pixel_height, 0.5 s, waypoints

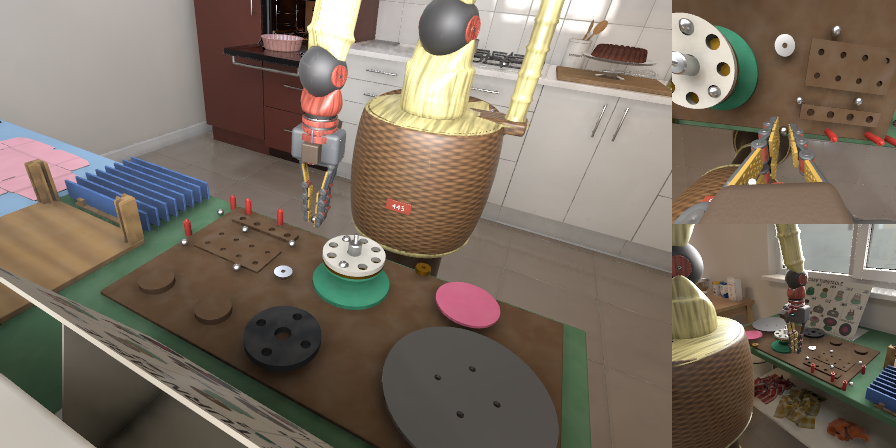R -14 405 687, -1 100 0, -95 -1 32, 15. Camera 483, 4 53 85, 100 -7 0

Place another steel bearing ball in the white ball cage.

R358212131499548499497
